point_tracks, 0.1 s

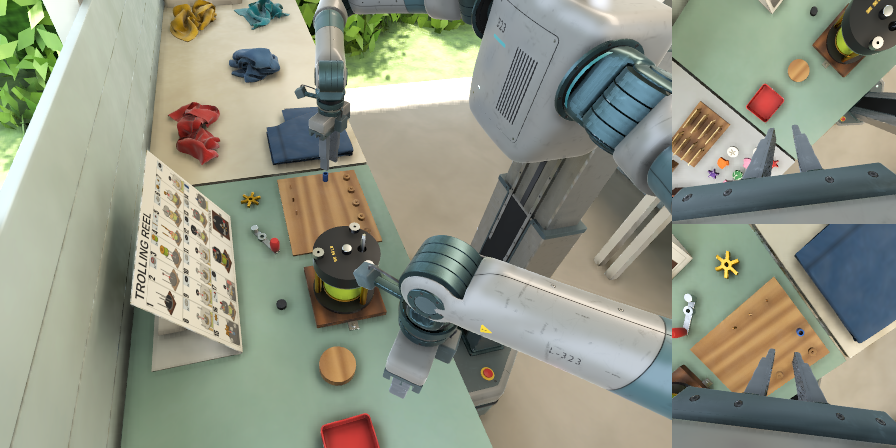R -20 -179 1178, -3 67 74, 55 -61 57, 33. L 101 229 618, -3 67 74, 44 -66 61, 31. Base. Camera 874, 3 -67 -74
0: (328.9, 124.6, 1.089)
1: (322.9, 165.2, 1.163)
2: (333.3, 155.4, 1.193)
10: (416.8, 338.9, 0.529)
11: (408.1, 361.1, 0.633)
12: (396.6, 391.2, 0.602)
base: (0.000, 0.000, 0.000)

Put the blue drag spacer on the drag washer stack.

0: (325.8, 126.4, 1.144)
1: (320.1, 165.0, 1.218)
2: (330.1, 155.6, 1.249)
10: (416.6, 338.9, 0.529)
11: (408.0, 361.2, 0.633)
12: (396.5, 391.3, 0.602)
